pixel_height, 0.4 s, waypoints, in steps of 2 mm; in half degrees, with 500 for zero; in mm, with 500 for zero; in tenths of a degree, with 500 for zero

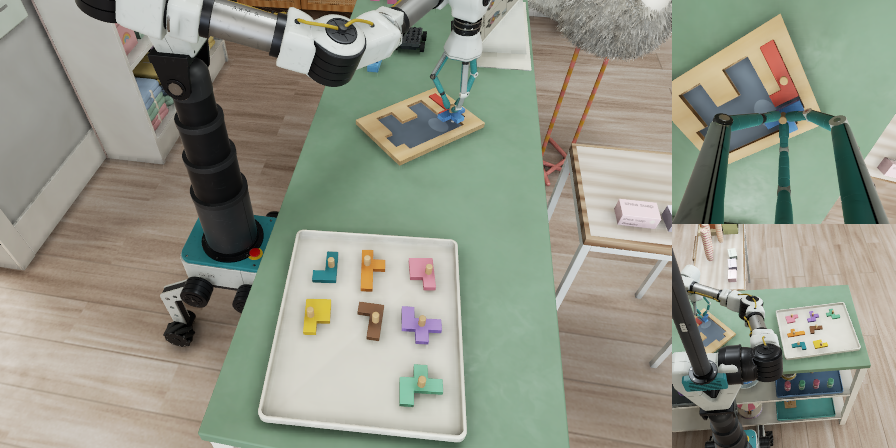R 266 784 1079, 0 100 0, 90 0 -43, 7, tips 0 -12 198, 8 4 197, -7 4 197. Base. Camera 1660, -3 75 66, 100 3 0

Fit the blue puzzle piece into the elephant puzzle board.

R452107436500500500508t500517494i478486488m522486488 B500500500
